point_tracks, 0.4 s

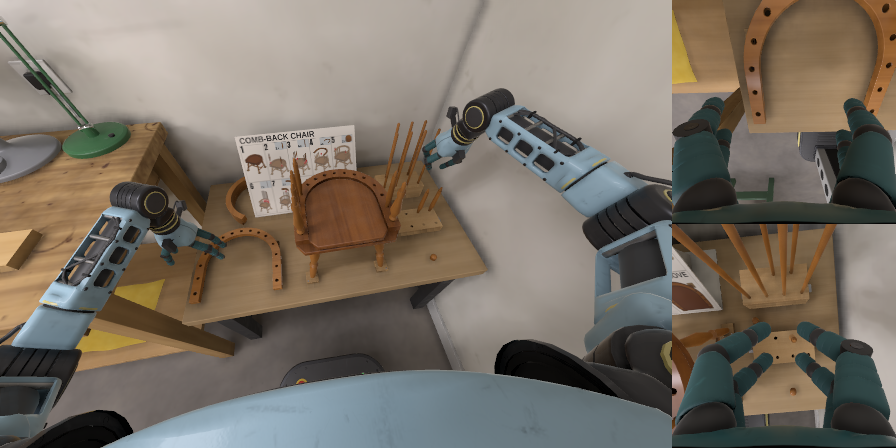R 300 -191 675, -4 18 98, 100 -7 6, 24, tips 19 -20 131, 19 20 131, -19 20 131, -19 -20 131. L -388 81 625, 0 58 81, 99 -11 8, 112, tips 19 66 131, 19 -66 131, -19 -66 131, -19 66 131. Base. Head -8 54. Camera 716, 0 -58 -81
0: (457.8, 137.4, 0.557)
1: (427.4, 159.9, 0.674)
2: (441.7, 159.2, 0.676)
3: (0.019, -0.020, 0.131)
4: (0.019, 0.020, 0.131)
5: (-0.019, 0.020, 0.131)
6: (-0.019, -0.020, 0.131)
10: (170.2, 227.6, 0.528)
11: (220.3, 249.0, 0.630)
12: (171.2, 254.9, 0.620)
13: (0.019, 0.066, 0.131)
14: (0.019, -0.066, 0.131)
15: (-0.019, -0.066, 0.131)
16: (-0.019, 0.066, 0.131)
base: (0.000, 0.000, 0.000)
head: (-0.139, 0.948)

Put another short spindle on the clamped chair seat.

0: (449.1, 162.6, 0.636)
1: (423.5, 178.5, 0.753)
2: (436.3, 177.9, 0.755)
3: (0.019, -0.021, 0.131)
4: (0.019, 0.021, 0.131)
10: (170.1, 227.6, 0.528)
11: (220.2, 249.1, 0.631)
12: (171.1, 254.9, 0.620)
